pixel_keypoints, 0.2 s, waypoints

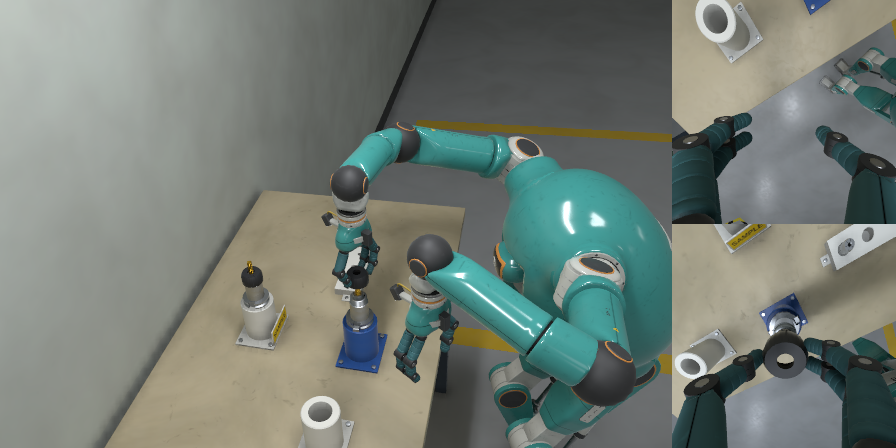R 44 108 1390, 8 80 60, 65 -50 58, 42, tips 0 -29 145, 12 29 146, -12 30 146. L 165 239 1153, 7 80 59, 76 -43 49, 70, tips 0 44 146, 12 -43 147, -12 -43 147. Base. Camera 1163, -7 -80 -60

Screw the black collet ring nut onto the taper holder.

R516511502512584505526567499t500516495i500488497m500489497 L591626500608677501572719499t500500500i500500500m500500500 B500500500
